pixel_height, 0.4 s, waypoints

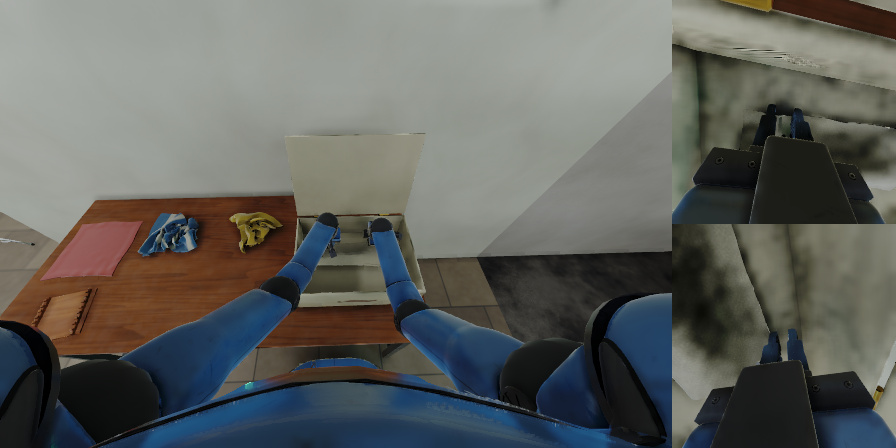R 154 835 548, -1 90 43, -2 -43 90, 14. L -31 843 523, 0 97 24, 100 0 3, 24. Base. Camera 873, 0 80 60, 100 0 0

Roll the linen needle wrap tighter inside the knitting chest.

R370233081489524507512 L328239050 B500500500
